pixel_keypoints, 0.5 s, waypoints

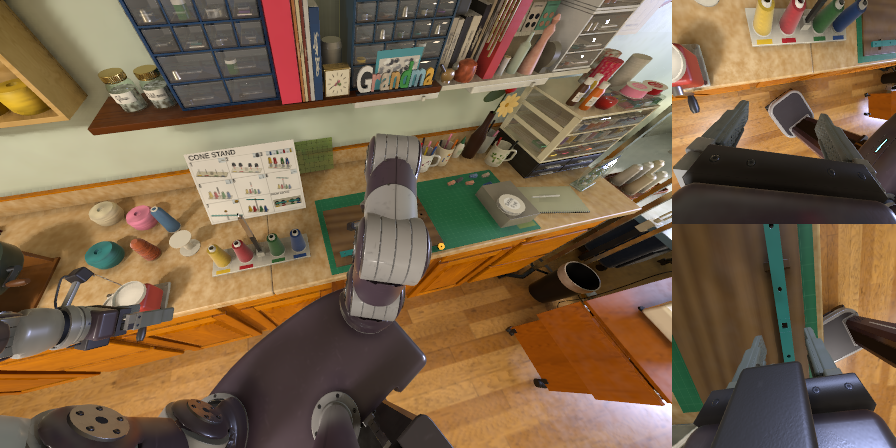R 166 55 847, 24 49 84, 27 79 -54, 56. L -434 207 522, 25 21 95, 97 -2 -25, 94. Base. Head -38 56. Camera 827, 0 -56 -83

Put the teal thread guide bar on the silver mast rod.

R543501519542511516548536517 L246647500333634500296628500 B500500500
